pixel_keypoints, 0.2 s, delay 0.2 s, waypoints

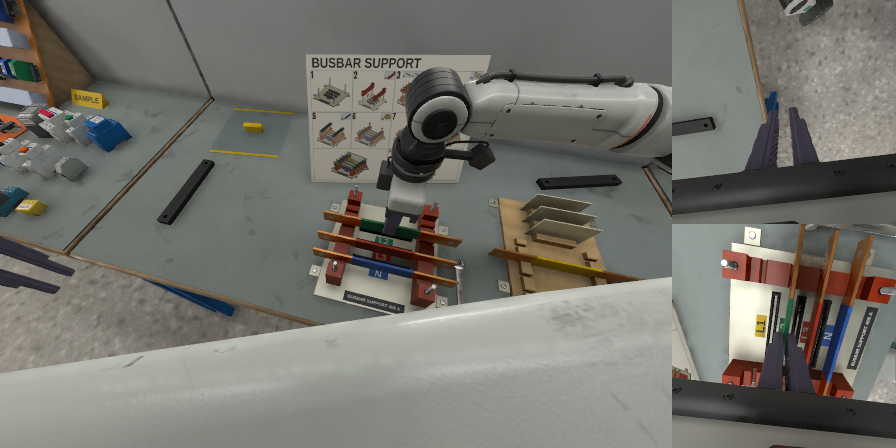R 111 5 481, 0 53 85, -25 82 -51, 5. L -420 79 344, 0 53 85, -25 82 -51, 16. Base. Camera 475, 0 -53 -85

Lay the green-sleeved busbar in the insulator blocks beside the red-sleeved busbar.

R567445501552497498552508504 L118520500206596499227562500 B500500500
